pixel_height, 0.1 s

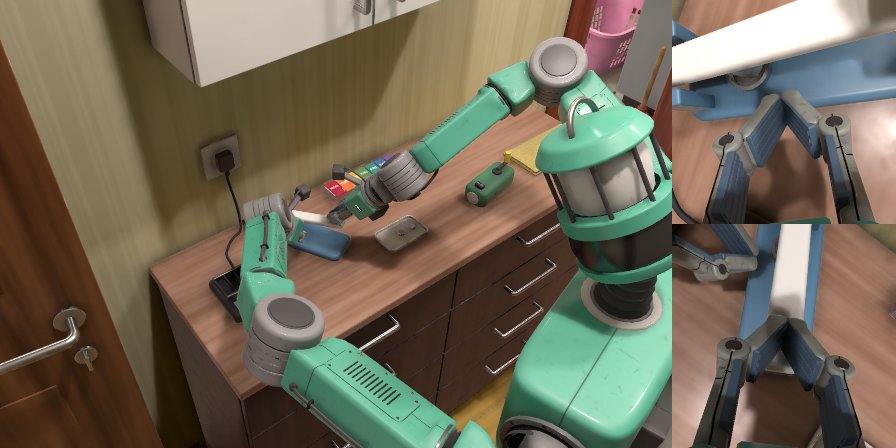R -18 925 1011, -60 74 30, 45 0 89, 0. L -106 974 1006, 15 79 59, 92 11 -37, 0. Base. Camera 1023, -1 68 73, 100 2 0

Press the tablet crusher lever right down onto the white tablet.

R333218091500500500501 L293234049 B500500500
